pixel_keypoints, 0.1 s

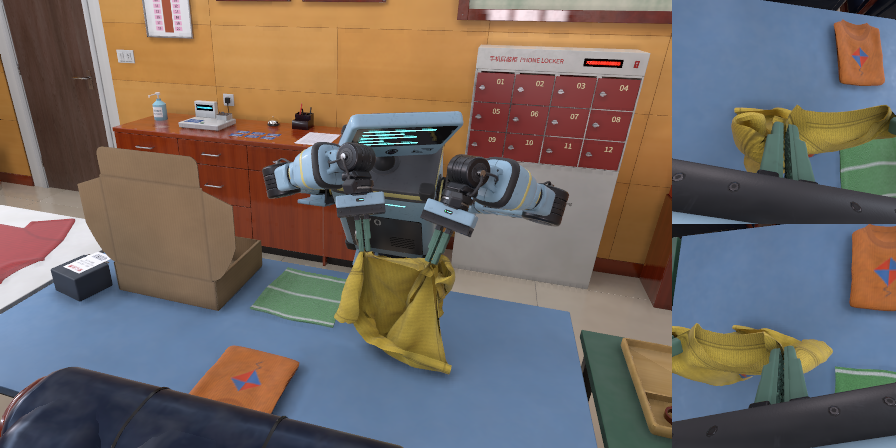R 66 52 1106, 9 99 -7, -99 10 6, 3. L 216 76 1062, -37 93 5, -82 -35 45, 4. Base. Camera 1536, 1 -91 -41

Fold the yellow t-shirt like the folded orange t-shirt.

R525442498537517499524519500 L620461498596532498603537502 B500500500
